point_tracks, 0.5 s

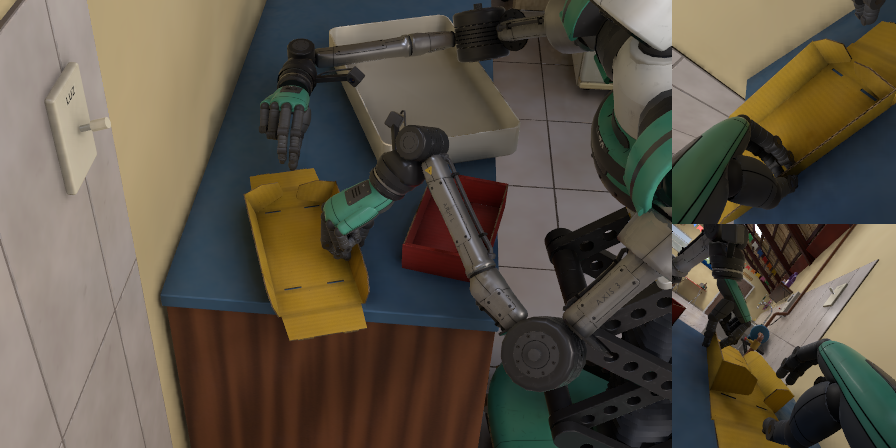R -75 -108 1555, -10 99 -11, -9 -12 -99, 47, tips 15 16 125, 24 78 126, 7 78 125, -10 40 66, -22 39 60. L 18 38 1439, 1 76 65, 99 -11 11, 0, tips 15 -38 124, 23 -50 124, 5 -49 123, -10 -42 56, -22 -42 51. Base. Camera 981, -1 -76 -65
0: (296.9, 86.6, 1.568)
1: (292.4, 161.2, 1.588)
2: (286.7, 153.6, 1.522)
3: (0.015, 0.016, 0.125)
4: (0.024, 0.078, 0.126)
5: (0.007, 0.078, 0.125)
6: (-0.010, 0.040, 0.066)
7: (-0.022, 0.039, 0.060)
10: (346.1, 186.0, 1.361)
11: (353.0, 247.0, 1.440)
12: (340.1, 248.4, 1.438)
13: (0.015, -0.038, 0.124)
14: (0.023, -0.050, 0.124)
15: (0.005, -0.049, 0.123)
16: (-0.010, -0.042, 0.056)
17: (-0.022, -0.042, 0.051)
base: (0.000, 0.000, 0.000)

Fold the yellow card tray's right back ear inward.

0: (279.3, 113.0, 1.508)
1: (270.6, 189.7, 1.538)
2: (257.2, 182.5, 1.461)
3: (0.015, 0.010, 0.125)
4: (0.024, 0.084, 0.126)
5: (0.006, 0.084, 0.125)
6: (-0.010, 0.040, 0.065)
7: (-0.021, 0.038, 0.060)
10: (346.1, 192.6, 1.370)
11: (354.2, 253.0, 1.449)
12: (341.4, 254.6, 1.447)
13: (0.017, -0.061, 0.115)
14: (0.021, -0.042, 0.121)
15: (0.005, -0.041, 0.119)
16: (-0.011, -0.043, 0.056)
17: (-0.021, -0.042, 0.051)
